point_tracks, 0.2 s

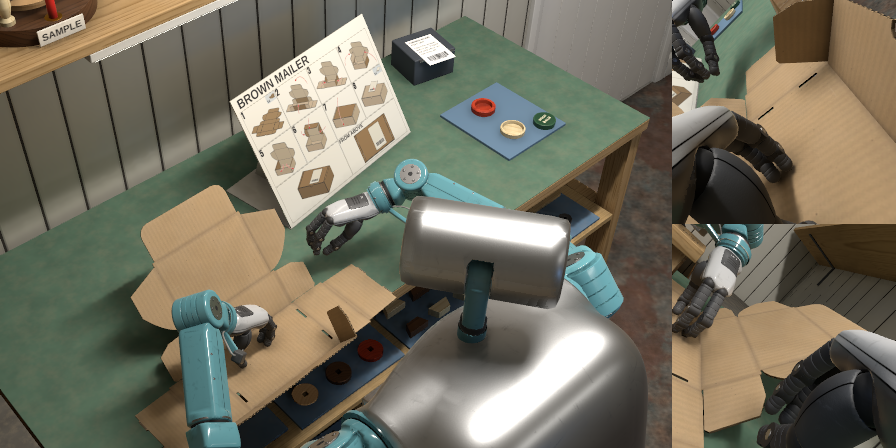R -27 47 1890, -49 73 48, -82 -19 -54, 9, tips 15 34 124, 21 59 126, 4 59 126. L -152 235 1777, 0 72 69, -59 56 -58, 49, tips 15 -17 123, 21 -81 125, 4 -80 124. Base. Camera 2197, -1 -72 -69
0: (351.7, 201.9, 1.832)
1: (327.6, 248.4, 1.898)
2: (315.2, 245.8, 1.882)
3: (0.015, 0.034, 0.124)
4: (0.021, 0.059, 0.126)
5: (0.004, 0.059, 0.126)
10: (248.1, 307.6, 1.694)
11: (240.3, 362.5, 1.757)
12: (264.2, 338.7, 1.797)
13: (0.015, -0.017, 0.123)
14: (0.021, -0.081, 0.125)
15: (0.004, -0.080, 0.124)
base: (0.000, 0.000, 0.000)

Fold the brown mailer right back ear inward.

0: (337.9, 207.4, 1.868)
1: (314.9, 252.7, 1.934)
2: (302.7, 250.3, 1.918)
4: (0.021, 0.058, 0.126)
10: (248.5, 314.8, 1.705)
11: (238.6, 371.0, 1.764)
12: (264.4, 346.2, 1.808)
13: (0.015, -0.012, 0.124)
14: (0.021, -0.081, 0.126)
15: (0.004, -0.082, 0.125)
